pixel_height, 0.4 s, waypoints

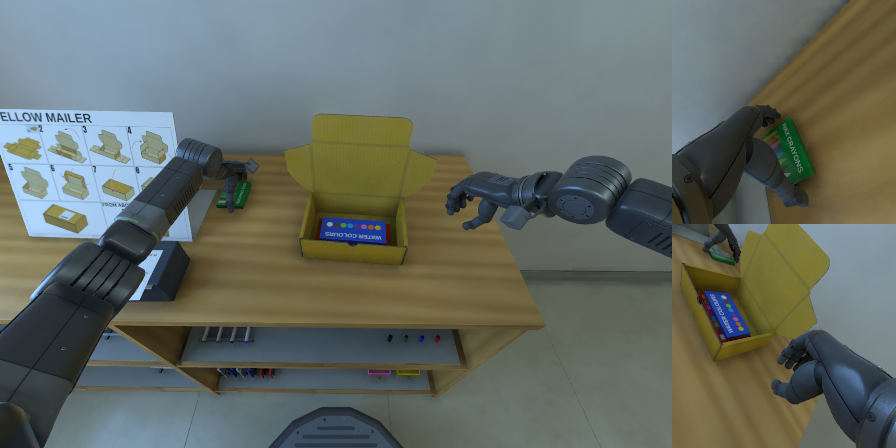R 256 433 397, -9 98 15, -49 -17 86, 26, tips 15 26 124, 21 67 125, 4 68 126, -12 68 121, -28 70 109. L -282 556 602, -7 100 0, -3 0 -100, 96, tips 15 22 118, 21 -115 119, 4 -115 120, -13 -116 117, -28 -108 99. Base. Head 0 47. Camera 571, 0 75 66, 100 0 0

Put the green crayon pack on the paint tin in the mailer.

R460216138500500500501t499500499i499500501m500500501r500500500l500500500 L236192014500500500489t500482506i500518506m500519505r500518505l499510506
